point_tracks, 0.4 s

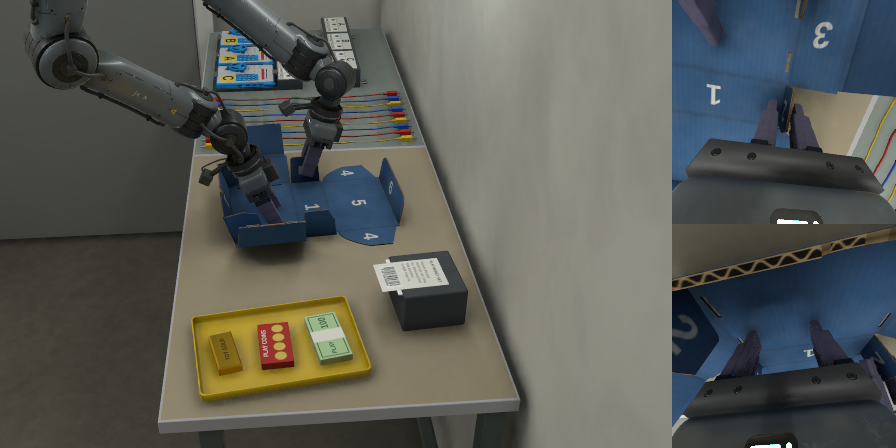R -124 -21 1642, 38 73 57, -17 -55 82, 70. L -63 -124 1759, -30 82 49, -17 -55 82, 21. Base. Camera 913, 0 -83 -56
0: (247.7, 166.9, 1.574)
1: (276.0, 224.7, 1.605)
2: (271.3, 200.9, 1.679)
10: (322.0, 117.0, 1.701)
11: (304.5, 161.3, 1.776)
12: (307.2, 170.6, 1.742)
base: (0.000, 0.000, 0.000)

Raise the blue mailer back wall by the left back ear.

0: (245.9, 172.0, 1.576)
1: (273.6, 230.0, 1.607)
2: (269.0, 206.0, 1.681)
10: (321.4, 117.0, 1.701)
11: (303.9, 161.9, 1.774)
12: (306.2, 169.9, 1.745)
